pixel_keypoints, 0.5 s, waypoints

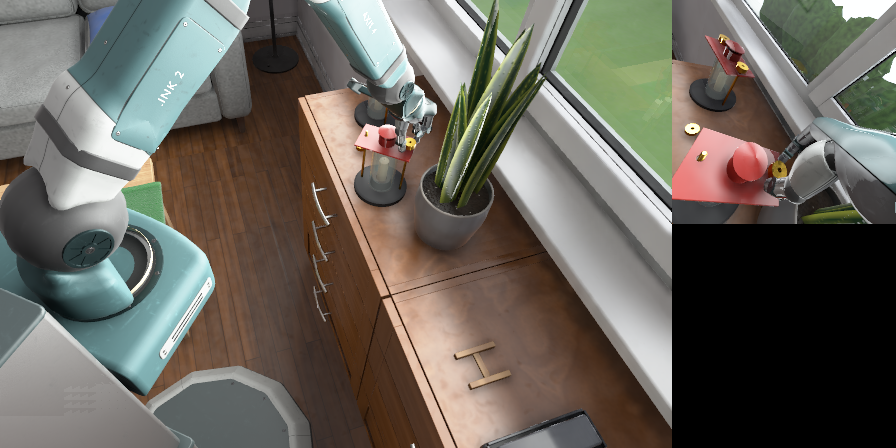R 153 -170 936, -3 61 80, 75 -51 42, 15, tips 17 25 125, 15 67 126, 6 44 70. Base. Camera 810, 3 -59 -80

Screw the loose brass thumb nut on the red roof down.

R583304500569379503577372497t484510500i515490499m500500500 B500500500
